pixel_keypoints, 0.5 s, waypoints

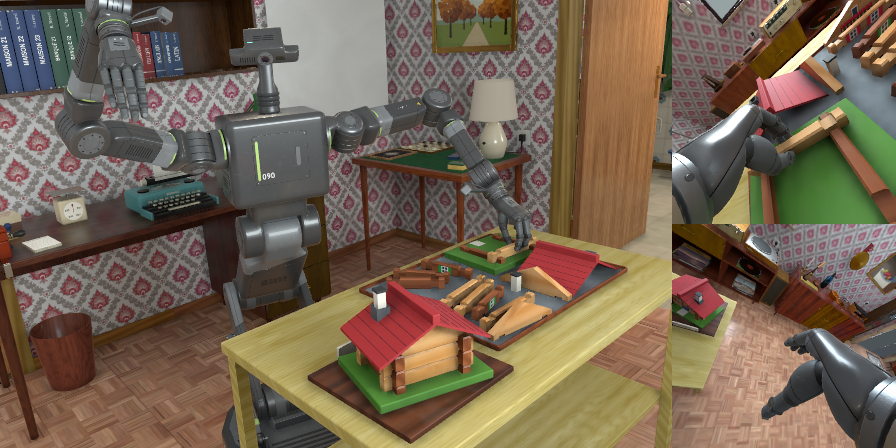R -376 -218 1106, 7 95 31, 38 26 -89, 96, tips 15 -12 123, 21 106 124, 4 106 125, -13 107 122, -28 104 102. L 503 59 1639, 13 97 19, -56 -8 83, 13, tips 15 -32 124, 24 -61 126, 6 -60 125, -10 -42 56, -22 -42 51. Base. Camera 1445, -7 -95 -31

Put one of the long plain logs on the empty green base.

R292230499301325499305332499 L672468501670529502682531498t500503500i500496500m500496500r500501501l501501501 B500500500
